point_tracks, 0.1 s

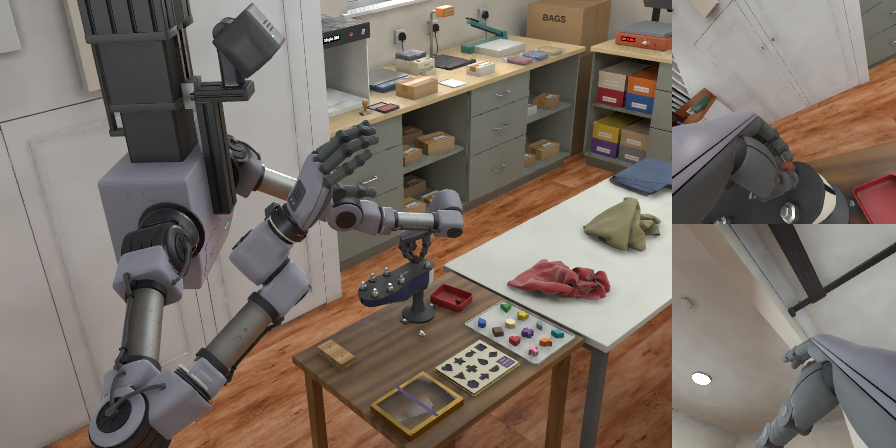R 48 -94 1050, 94 -27 19, -9 -76 -65, 96, tips 15 -12 123, 26 105 124, 5 106 125, -16 106 122, -40 102 103. L 238 96 2047, 6 88 46, 85 19 -48, 13, tips 17 -32 124, 22 -61 126, 5 -59 125, -12 -43 56, -28 -40 51. Base. Camera 1232, -7 -89 -46
0: (291.3, 182.1, 1.027)
1: (368.5, 191.2, 1.087)
2: (364.0, 129.3, 1.012)
3: (0.015, -0.012, 0.123)
4: (0.026, 0.105, 0.124)
5: (0.005, 0.106, 0.125)
6: (-0.016, 0.106, 0.122)
7: (-0.040, 0.102, 0.103)
10: (414.4, 219.4, 1.992)
11: (419.8, 256.3, 2.039)
12: (409.7, 253.9, 2.055)
13: (0.017, -0.032, 0.124)
14: (0.022, -0.061, 0.126)
15: (0.005, -0.059, 0.125)
16: (-0.012, -0.043, 0.056)
17: (-0.028, -0.040, 0.051)
base: (0.000, 0.000, 0.000)

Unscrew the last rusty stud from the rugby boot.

0: (291.3, 182.1, 1.027)
1: (368.6, 191.2, 1.087)
2: (364.0, 129.4, 1.012)
10: (414.5, 219.2, 1.992)
11: (420.1, 256.4, 2.038)
12: (409.6, 253.7, 2.056)
13: (0.016, -0.030, 0.124)
14: (0.022, -0.062, 0.126)
15: (0.005, -0.061, 0.125)
16: (-0.012, -0.042, 0.056)
17: (-0.027, -0.039, 0.052)
